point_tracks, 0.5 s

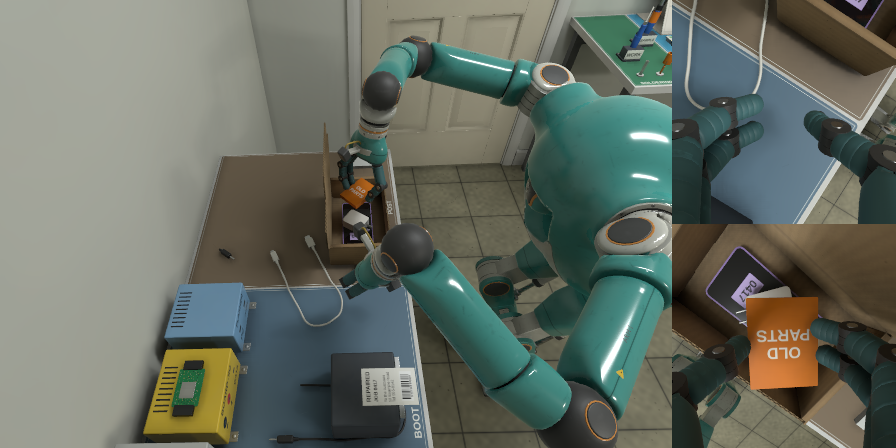R 52 -80 926, -14 72 68, -69 -56 46, 46, tips 0 -33 145, 12 27 146, -12 32 147. L 57 106 781, -18 30 94, 86 -41 29, 30, tips 0 24 145, 12 -23 147, -12 -23 147. Base. Camera 763, -5 -65 -76
0: (368.5, 142.3, 0.845)
1: (368.5, 195.3, 0.911)
2: (347.8, 180.1, 0.941)
3: (0.000, -0.033, 0.145)
4: (0.012, 0.027, 0.146)
5: (-0.012, 0.032, 0.147)
10: (382.4, 265.3, 0.668)
11: (375.4, 272.5, 0.788)
12: (353.5, 284.2, 0.773)
13: (0.000, 0.024, 0.145)
14: (0.012, -0.023, 0.147)
15: (-0.012, -0.023, 0.147)
base: (0.000, 0.000, 0.000)

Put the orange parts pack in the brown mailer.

0: (366.9, 150.6, 0.833)
1: (364.1, 201.9, 0.902)
2: (347.7, 189.7, 0.925)
3: (0.000, -0.021, 0.142)
4: (0.012, 0.020, 0.145)
5: (-0.012, 0.018, 0.144)
10: (382.4, 265.1, 0.669)
11: (375.5, 272.3, 0.788)
12: (353.4, 284.0, 0.774)
